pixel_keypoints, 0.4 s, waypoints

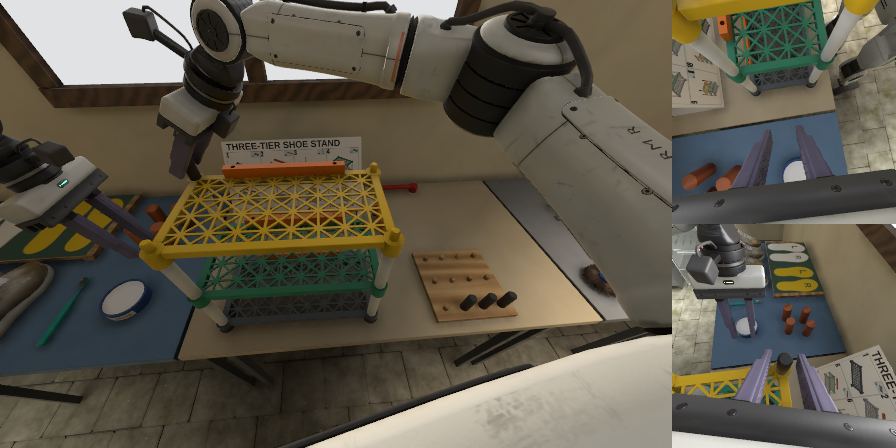R -285 -116 427, -63 43 65, 19 -72 66, 40. L -411 40 463, 26 65 71, 6 73 -68, 38. Base. Head -15 47. Camera 584, 0 -68 -73

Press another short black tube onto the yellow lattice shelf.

R364325468337413473358387475 L238465501294544501309511501 B500500500
